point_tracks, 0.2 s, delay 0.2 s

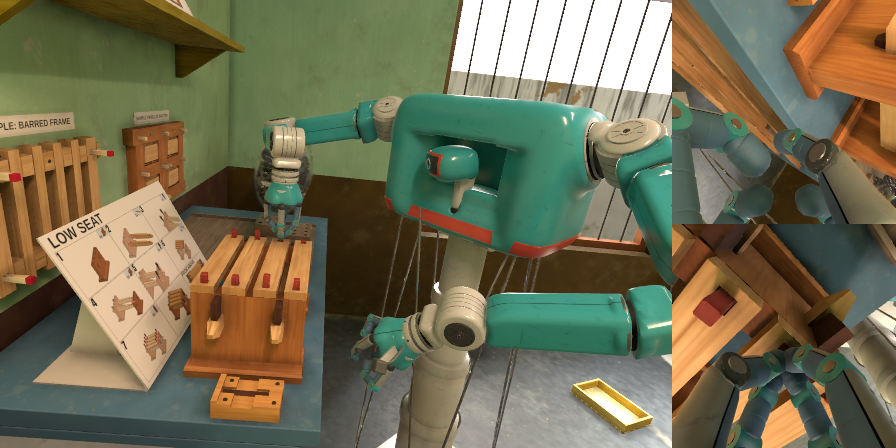R -129 23 916, -11 95 30, 99 9 7, 0, tips 0 -5 123, 6 0 123, 0 5 123, -6 0 125. L 36 233 680, -68 46 57, -73 -47 -49, 6, tips 0 0 123, 19 0 91, 0 -19 91, -19 0 91. Base. Camera 505, 10 -95 -31
0: (283.6, 183.1, 0.880)
1: (276.0, 232.3, 0.915)
2: (284.5, 233.1, 0.916)
3: (0.000, -0.005, 0.123)
4: (0.006, 0.000, 0.123)
5: (0.000, 0.005, 0.123)
6: (-0.006, 0.000, 0.125)
10: (409.6, 336.0, 0.611)
11: (350.4, 353.7, 0.674)
12: (360.8, 358.1, 0.686)
13: (0.000, 0.000, 0.123)
14: (0.019, 0.000, 0.091)
15: (0.000, -0.019, 0.091)
16: (-0.019, 0.000, 0.091)
base: (0.000, 0.000, 0.000)

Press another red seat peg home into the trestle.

0: (283.3, 189.8, 0.886)
1: (275.9, 238.4, 0.922)
2: (284.3, 239.1, 0.924)
3: (0.000, -0.003, 0.121)
4: (0.002, 0.000, 0.121)
5: (0.000, 0.002, 0.120)
6: (0.001, 0.000, 0.122)
10: (408.8, 336.0, 0.611)
11: (349.8, 353.8, 0.674)
12: (360.2, 358.2, 0.687)
14: (0.019, 0.000, 0.092)
15: (0.000, -0.020, 0.091)
16: (-0.019, 0.000, 0.092)
